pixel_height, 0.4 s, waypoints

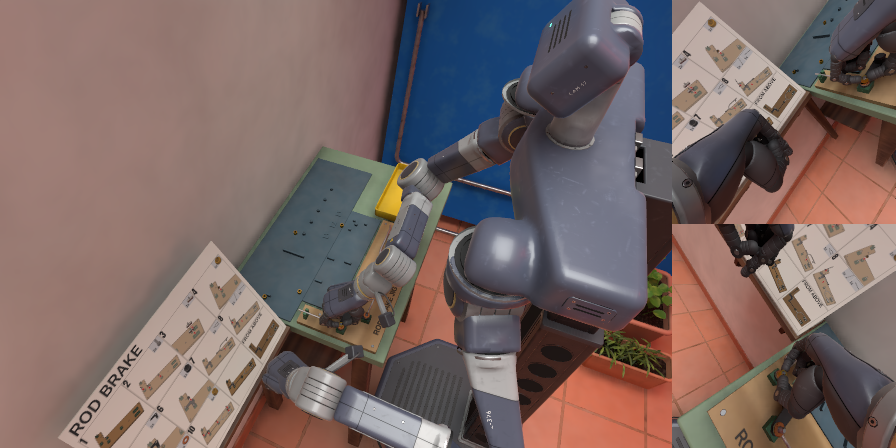R 6 979 517, 0 100 0, -100 0 -7, 0, tips 18 35 106, 19 56 108, 7 44 72, -10 40 64, -22 40 57. L -89 940 361, 0 100 0, 66 -1 -75, 0, tips 21 -44 80, 18 -47 124, 6 -44 74, -10 -40 66, -22 -39 60. Base. Camera 1005, 0 76 65, 100 0 0

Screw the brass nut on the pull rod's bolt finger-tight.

R339324026500500500505t499497500i502504500m500500499r500500499l500500500 L294383066t500500500i500499500m500500500r500500500l500500500
